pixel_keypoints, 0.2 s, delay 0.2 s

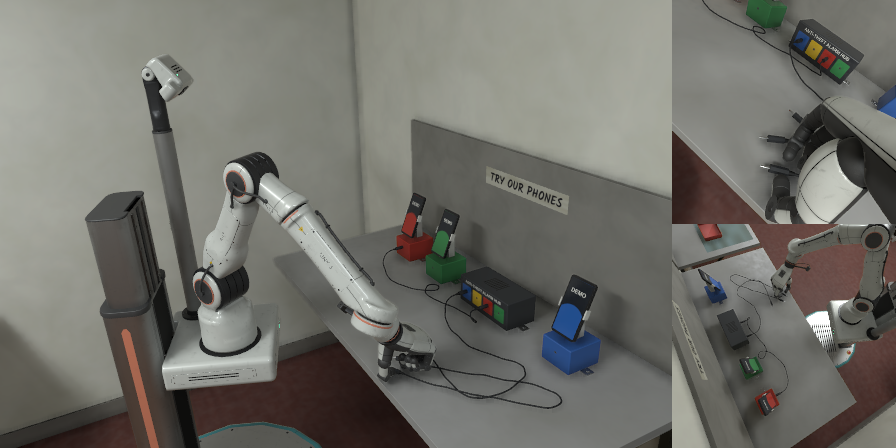R 155 373 1409, -6 87 48, 76 -27 59, 10, tips 24 44 154, 25 90 156, 9 61 105, -14 58 93, -31 55 84. Base. Camera 1697, -7 -92 -38

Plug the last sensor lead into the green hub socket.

R566666501557725502563719499t500500500i500500500m500500500r500500500l500500500 B500500500
